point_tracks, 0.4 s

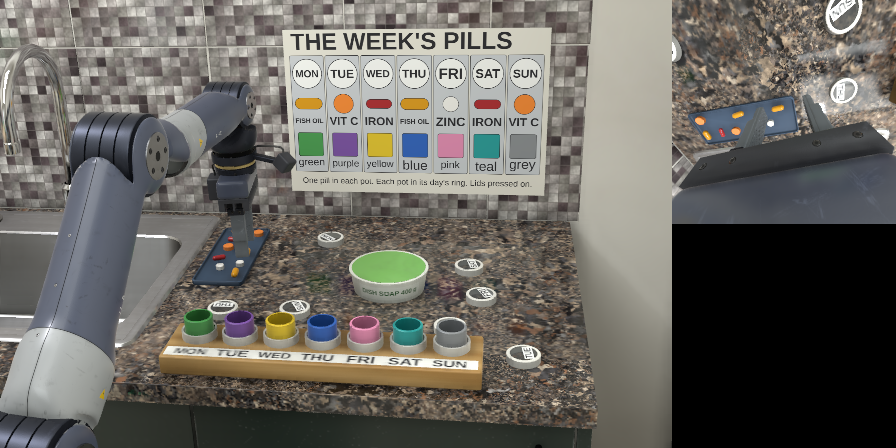R -145 27 1515, 7 92 38, -5 39 -92, 54. Base. Camera 1535, -4 -92 -39
0: (235.1, 169.0, 1.469)
1: (246.8, 231.0, 1.549)
2: (240.5, 249.8, 1.481)
base: (0.000, 0.000, 0.000)

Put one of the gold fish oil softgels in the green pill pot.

0: (224.1, 174.3, 1.495)
1: (234.3, 234.8, 1.576)
2: (226.9, 253.7, 1.508)
